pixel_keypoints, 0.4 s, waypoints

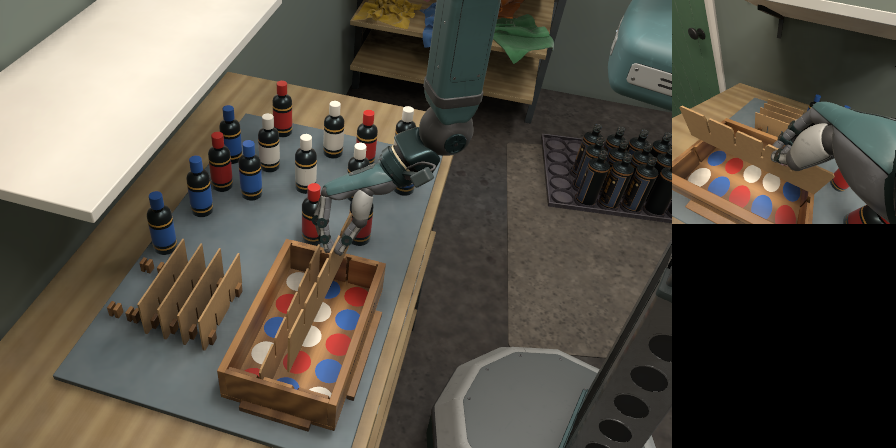R -1 32 990, -23 94 25, -94 -27 18, 0, tips 15 40 124, 21 54 125, 4 54 125. Base. Camera 1690, 4 -73 -69

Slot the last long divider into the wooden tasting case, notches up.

R518420501506536502494531501t500507498i500495498m500498499
